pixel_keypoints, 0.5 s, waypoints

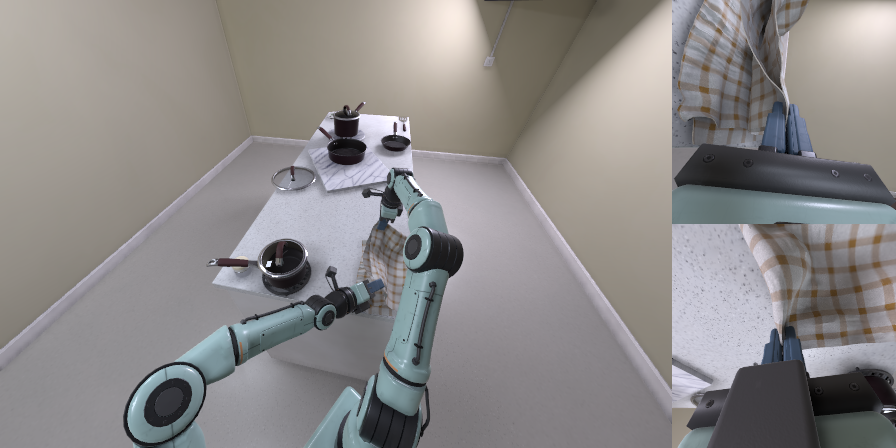R 173 6 853, -10 63 77, -16 75 -64, 7. L 128 186 686, 75 -12 65, 52 -50 -69, 7. Camera 1623, 0 -72 -69

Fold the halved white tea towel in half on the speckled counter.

R568457452557486463557498453 L530598419560576430556578423
